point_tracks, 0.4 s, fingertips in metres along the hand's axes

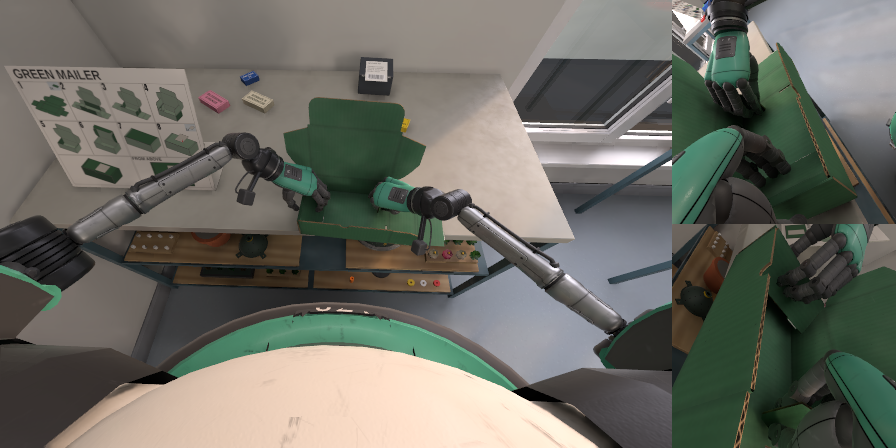R 121 -49 691, -2 9 100, -92 -40 1, 0, tips 15 38 122, 21 50 125, 5 49 123, -12 48 121, -27 51 108. L -79 -44 649, 0 47 88, -100 0 0, 44, tips 16 -24 125, 21 -79 125, 4 -85 125, -12 -82 122, -28 -70 109. Base. Head 2 60. Camera 1385, 0 -47 -88
0: (389.4, 196.8, 0.572)
1: (382.4, 206.6, 0.691)
2: (375.6, 203.7, 0.692)
3 thumb: (0.015, 0.038, 0.122)
4 index: (0.021, 0.050, 0.125)
5 middle: (0.005, 0.049, 0.123)
6 ring: (-0.012, 0.048, 0.121)
7 little: (-0.027, 0.051, 0.108)
10: (298.3, 176.1, 0.543)
11: (291.8, 205.9, 0.648)
12: (316.6, 205.8, 0.649)
13 thumb: (0.016, -0.024, 0.125)
14 index: (0.021, -0.079, 0.125)
15 middle: (0.004, -0.085, 0.125)
16 ring: (-0.012, -0.082, 0.122)
17 little: (-0.028, -0.070, 0.109)
base: (0.000, 0.000, 0.000)
head: (0.037, 1.047)

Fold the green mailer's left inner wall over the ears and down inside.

0: (387.6, 202.6, 0.589)
1: (381.3, 212.4, 0.708)
2: (374.7, 209.7, 0.709)
3 thumb: (0.021, 0.076, 0.100)
4 index: (0.018, 0.022, 0.110)
5 middle: (0.005, 0.041, 0.119)
6 ring: (-0.012, 0.045, 0.119)
7 little: (-0.028, 0.052, 0.109)
10: (297.9, 177.5, 0.551)
11: (292.5, 206.9, 0.657)
12: (314.6, 206.8, 0.657)
13 thumb: (0.015, -0.030, 0.125)
14 index: (0.021, -0.078, 0.125)
16 ring: (-0.013, -0.082, 0.122)
17 little: (-0.027, -0.069, 0.109)
head: (0.036, 1.045)
